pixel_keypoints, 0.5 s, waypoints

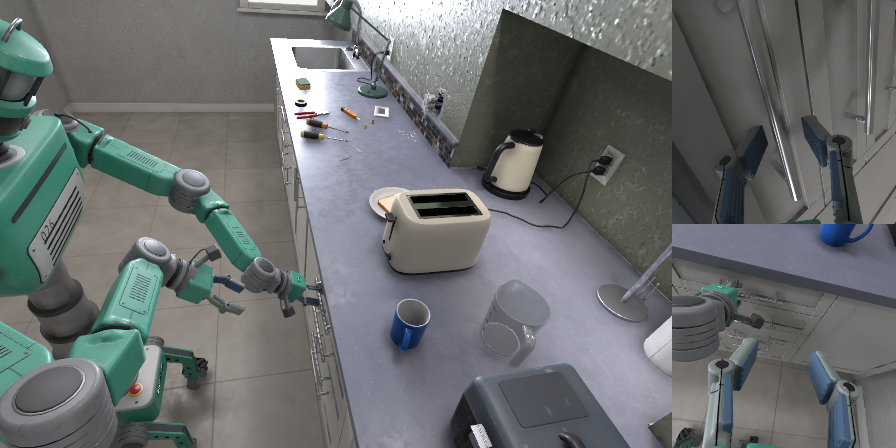R -222 170 856, 70 44 56, 19 65 -74, 50. L -46 221 1124, 75 39 54, -63 66 41, 37. Base. Camera 1701, 8 -76 -65

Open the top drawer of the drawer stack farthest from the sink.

R355581500 L452590501482611494487606508 B500500500
